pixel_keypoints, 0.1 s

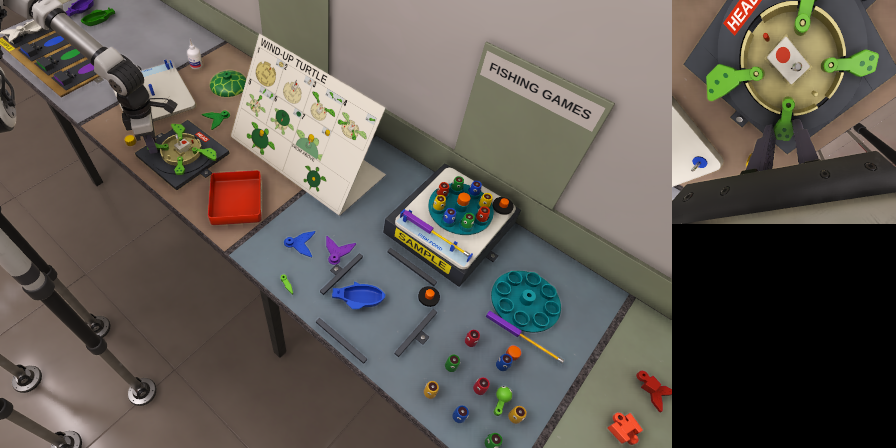R -505 -218 1386, -1 58 81, 30 78 -55, 25. Base. Camera 1036, 1 -59 -81

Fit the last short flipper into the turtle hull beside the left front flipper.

R305334504317376502319390506 B500500500
